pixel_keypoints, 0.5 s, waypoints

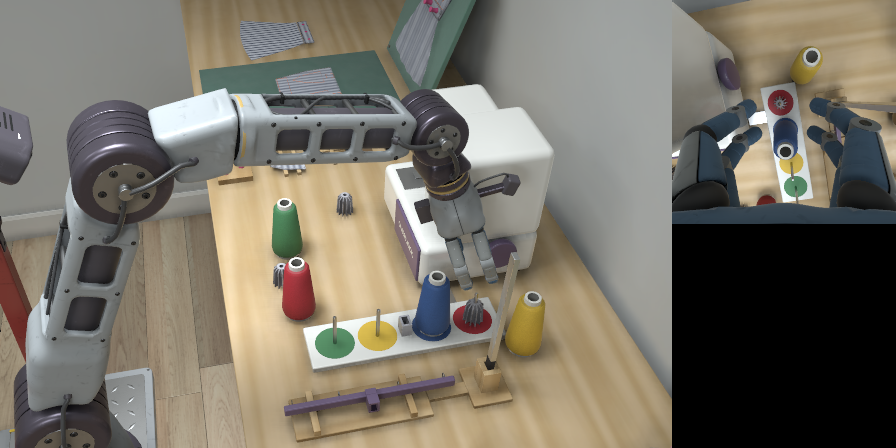R 201 52 1131, 33 69 64, 6 67 -74, 59, tips 18 -38 146, 18 37 147, -18 36 146, -18 -36 147. Camera 944, -1 -75 -66

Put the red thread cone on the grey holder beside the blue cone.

R510473476529524483550575488t500501500i500500500m500500500r500500500
